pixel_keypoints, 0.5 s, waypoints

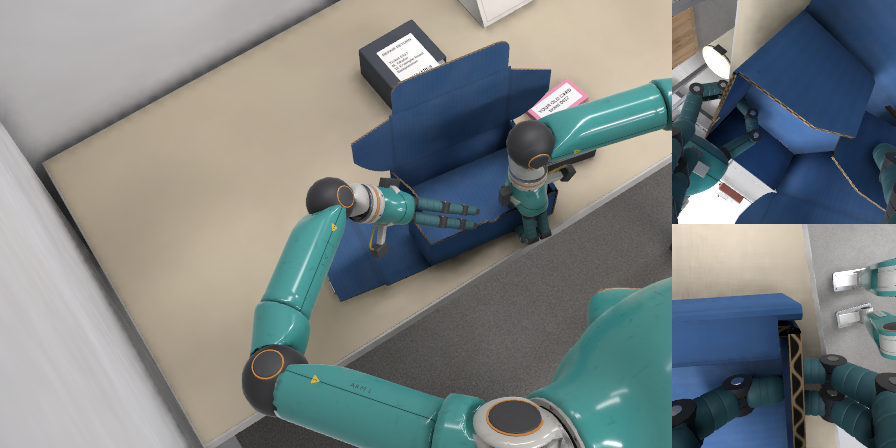R 316 2 1688, 10 52 85, 38 77 -51, 0, tips 0 -7 127, 12 8 129, -12 9 129. L 162 -26 1629, 73 3 68, -66 -21 72, 126, tips 0 77 145, 12 -74 146, -12 -73 147. Base. Camera 2315, -9 -47 -88

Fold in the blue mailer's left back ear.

R688447505681498504686512504t500513491i500487494m500487493 L562445508578441508644466509t500497501i500500500m500500500 B500500500
